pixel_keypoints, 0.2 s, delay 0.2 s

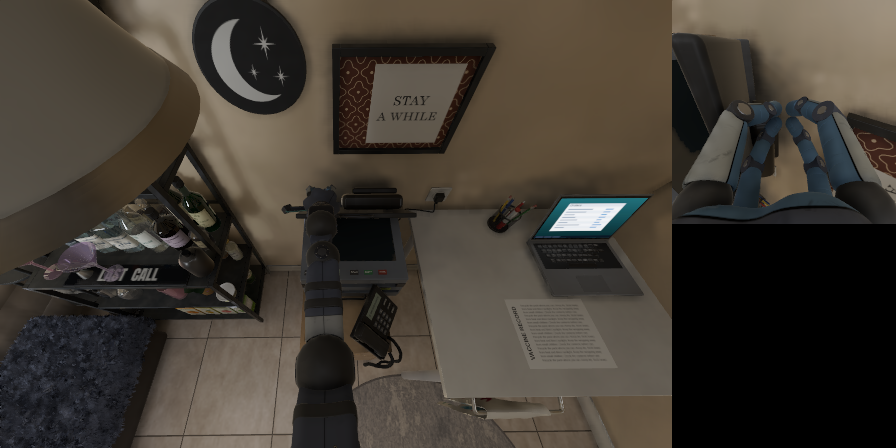R -46 -88 759, -5 -37 93, 68 -69 -24, 12, tips 0 -14 147, 14 0 147, 0 14 146, -14 0 147. Base. Head 0 58. Camera 994, 0 -53 -85

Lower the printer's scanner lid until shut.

R485505517482491517487484521t500500500i500500501m500500500r500500501 B500500500 E500500
